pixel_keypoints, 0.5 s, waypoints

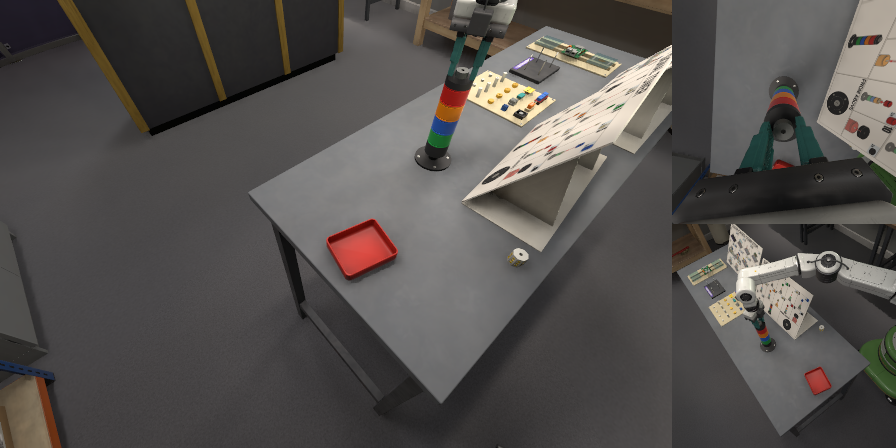R 260 -315 607, 0 59 81, 92 32 -23, 33. Base. Head -36 54. Camera 546, 0 -59 -81

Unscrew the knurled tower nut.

R649164501623259516628279485 B500500500 E500500
